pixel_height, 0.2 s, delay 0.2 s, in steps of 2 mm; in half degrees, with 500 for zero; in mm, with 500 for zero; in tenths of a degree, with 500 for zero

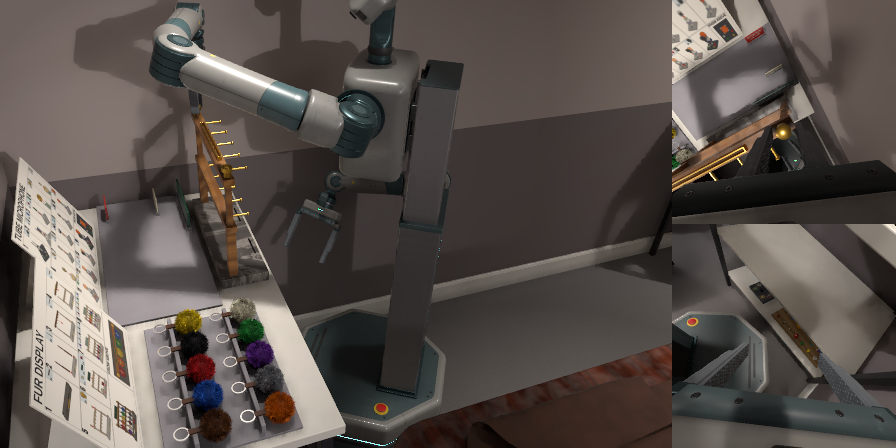R -51 1187 1649, -36 80 -48, -89 -14 44, 128. L -381 690 1673, 0 100 -1, -2 1 100, 42. Base. Camera 1828, 3 54 84, 100 -5 0

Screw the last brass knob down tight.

R304250321 L196105569500380501500 B500500500
